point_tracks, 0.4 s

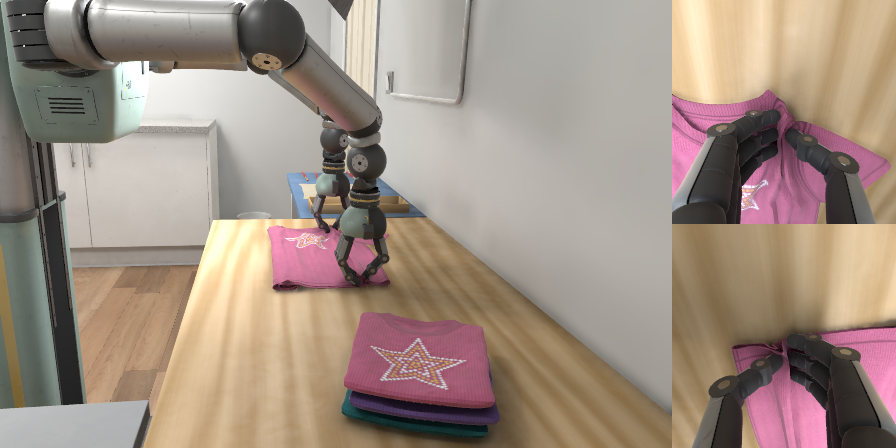R 51 104 1057, -3 96 26, -99 0 -13, 5, tips 0 -10 142, 23 12 144, 0 13 145, -23 12 145. L -12 5 1409, -4 96 26, 99 0 14, 7, tips 0 11 142, 23 -13 145, 0 -14 145, -23 -13 145. Base. Camera 398, 3 -96 -27
0: (362.7, 217.1, 1.025)
1: (365.9, 274.1, 1.059)
2: (353.8, 274.3, 1.056)
3: (0.000, -0.010, 0.142)
4: (0.023, 0.012, 0.144)
5: (0.000, 0.013, 0.145)
6: (-0.023, 0.012, 0.145)
10: (332.1, 181.1, 1.378)
11: (335.3, 224.8, 1.411)
12: (325.5, 224.8, 1.408)
13: (0.000, 0.011, 0.142)
14: (0.023, -0.013, 0.145)
15: (0.000, -0.014, 0.145)
16: (-0.023, -0.013, 0.145)
base: (0.000, 0.000, 0.000)

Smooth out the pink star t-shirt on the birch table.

0: (363.0, 218.7, 1.026)
1: (365.7, 275.6, 1.059)
2: (354.6, 275.7, 1.056)
3: (0.000, -0.007, 0.142)
4: (0.023, 0.011, 0.145)
5: (0.000, 0.011, 0.145)
6: (-0.023, 0.011, 0.145)
10: (331.9, 182.0, 1.379)
11: (334.4, 225.6, 1.412)
12: (326.4, 225.6, 1.409)
13: (0.000, 0.006, 0.140)
14: (0.023, -0.011, 0.144)
15: (0.000, -0.011, 0.145)
16: (-0.023, -0.010, 0.144)
base: (0.000, 0.000, 0.001)
